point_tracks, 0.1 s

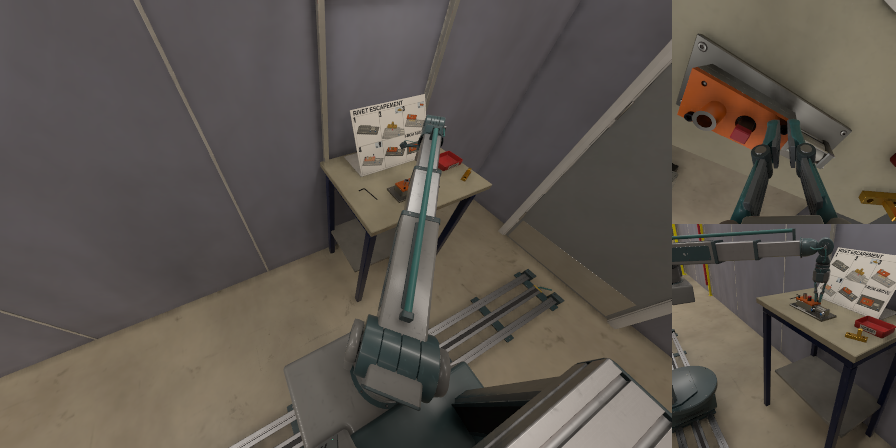R 367 -226 1023, 0 64 77, 49 -67 56, 8. Base. Camera 1558, 0 -64 -77
0: (423.5, 150.2, 0.930)
1: (414.6, 175.2, 1.015)
2: (416.3, 171.9, 1.030)
base: (0.000, 0.000, 0.000)

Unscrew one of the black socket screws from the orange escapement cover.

0: (423.4, 150.4, 0.931)
1: (416.6, 175.5, 1.016)
2: (414.2, 172.0, 1.032)
